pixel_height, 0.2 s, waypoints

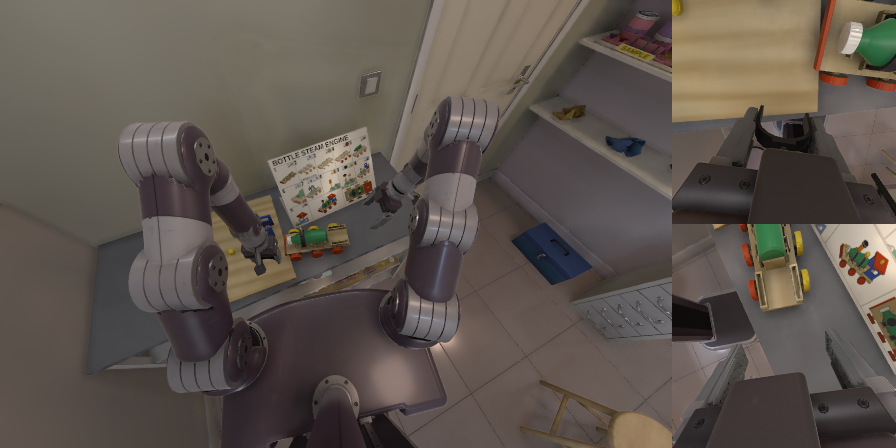R 125 668 449, -48 87 -8, -17 0 99, 94. L -228 707 291, 0 100 0, 99 0 10, 61. Base. Camera 837, 0 85 52, 100 0 0

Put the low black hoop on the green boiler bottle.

R370213169 L268249179499527500490 B500500500
